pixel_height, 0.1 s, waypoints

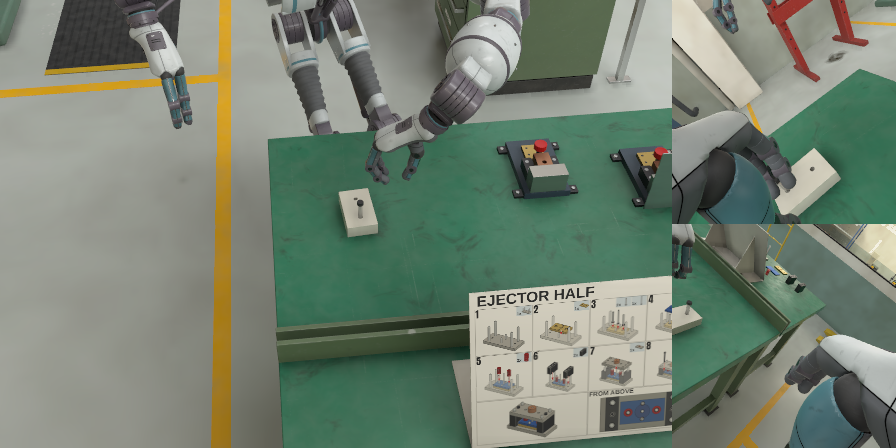R -378 1062 1405, 0 100 0, 39 0 -92, 119, tips 21 -14 152, 30 130 154, 6 130 155. L 103 1188 1293, 1 100 1, 100 -1 -1, 27, tips 21 -34 153, 34 -82 154, 9 -81 154. Base. Camera 1326, -2 72 69, 100 2 0

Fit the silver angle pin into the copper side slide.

R174099264500500500500 L365190113499479501499t500500500i500501500m500500500 B500500501
